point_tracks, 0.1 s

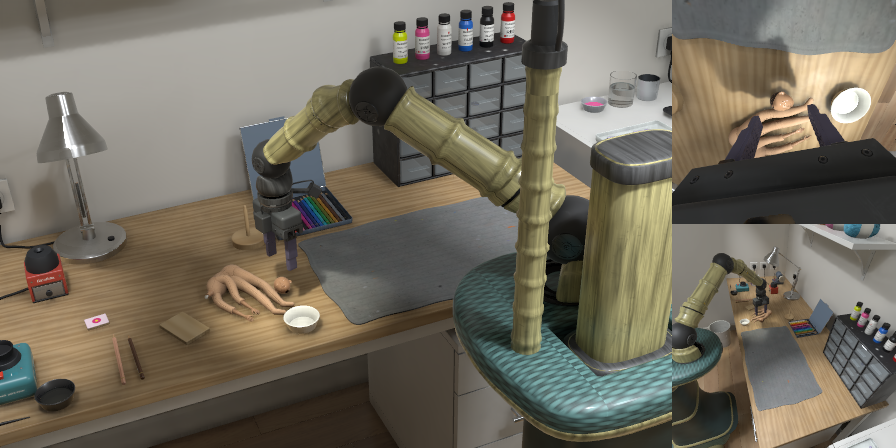R -113 67 1811, 5 87 50, 61 37 -71, 64. Camera 1050, -6 -86 -50
0: (275.2, 204.5, 1.752)
1: (269.1, 247.8, 1.841)
2: (292.0, 263.8, 1.782)

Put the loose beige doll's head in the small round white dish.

0: (273.4, 206.1, 1.749)
1: (268.0, 249.5, 1.838)
2: (289.5, 265.2, 1.780)
